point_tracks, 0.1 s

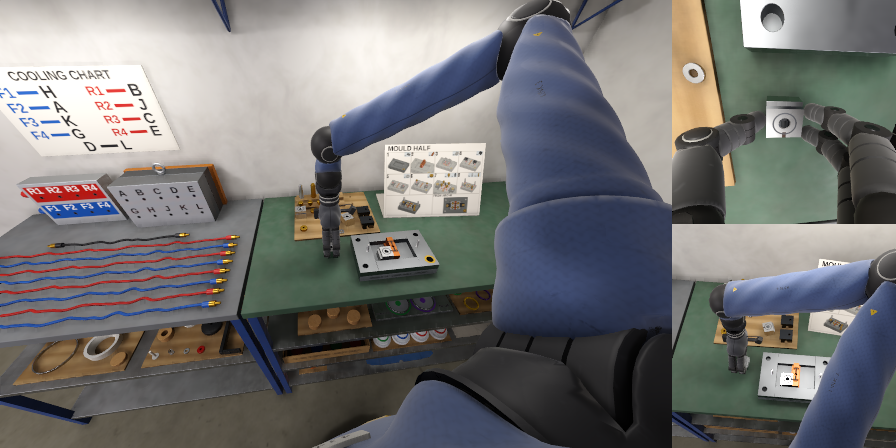R -19 78 791, 1 82 57, 9 56 -82, 43, tips 0 -33 177, 15 33 178, -15 32 178. Base. Head -27 40. Camera 610, 0 -76 -65
0: (328.7, 216.5, 0.723)
1: (329.0, 239.4, 0.817)
2: (330.3, 251.0, 0.765)
3: (0.000, -0.033, 0.177)
4: (0.015, 0.033, 0.178)
5: (-0.015, 0.032, 0.178)
base: (0.000, 0.000, 0.000)
head: (-0.469, 0.698)

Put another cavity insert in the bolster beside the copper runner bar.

0: (328.7, 216.5, 0.723)
1: (329.2, 240.9, 0.810)
2: (330.1, 249.4, 0.772)
3: (0.000, -0.026, 0.175)
4: (0.015, 0.028, 0.177)
5: (-0.015, 0.026, 0.177)
